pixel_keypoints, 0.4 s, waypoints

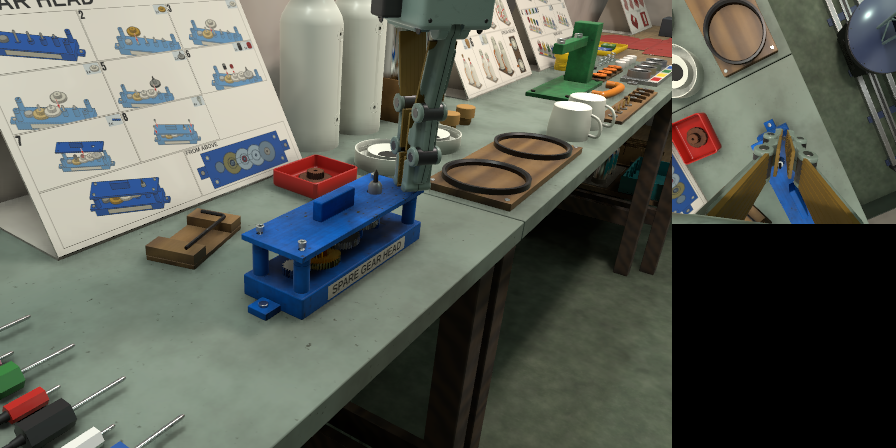R 89 -63 710, -5 91 42, 35 41 -84, 7. Base. Camera 331, 4 -91 -42

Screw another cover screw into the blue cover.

R586260499574409505577423494 B500500500
